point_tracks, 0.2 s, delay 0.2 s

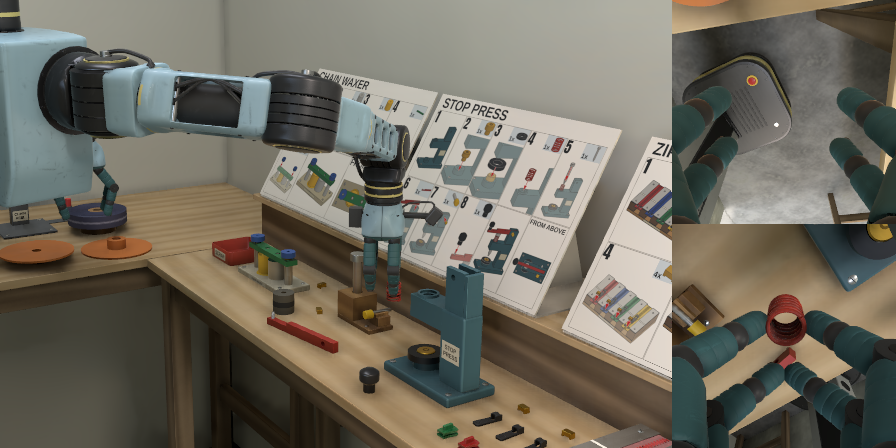R 73 93 1575, 0 96 28, -10 27 -96, 19, tips 19 -16 131, 19 19 131, -19 7 129, -19 -7 129. L -484 -30 1921, -1 96 27, 92 -10 37, 62, tips 19 39 131, 19 -39 131, -19 -39 131, -19 40 131. Base. Camera 1432, 1 -96 -27
0: (382.4, 208.6, 1.542)
1: (381.9, 277.9, 1.593)
2: (380.6, 286.0, 1.556)
3: (0.019, -0.016, 0.131)
4: (0.019, 0.019, 0.131)
5: (-0.019, 0.007, 0.129)
6: (-0.019, -0.007, 0.129)
10: (80.2, 146.5, 1.889)
11: (105.8, 205.7, 1.937)
12: (62.3, 209.7, 1.906)
13: (0.019, 0.039, 0.131)
14: (0.019, -0.039, 0.131)
15: (-0.019, -0.039, 0.131)
16: (-0.019, 0.040, 0.131)
base: (0.000, 0.000, 0.000)

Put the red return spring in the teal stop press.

0: (413.5, 181.3, 1.458)
1: (413.4, 257.3, 1.500)
2: (409.8, 261.9, 1.478)
3: (0.019, -0.010, 0.129)
4: (0.019, 0.009, 0.128)
5: (-0.019, 0.006, 0.128)
6: (-0.019, -0.006, 0.128)
10: (80.2, 146.4, 1.888)
11: (105.9, 205.6, 1.937)
12: (62.2, 209.7, 1.906)
15: (-0.019, -0.040, 0.131)
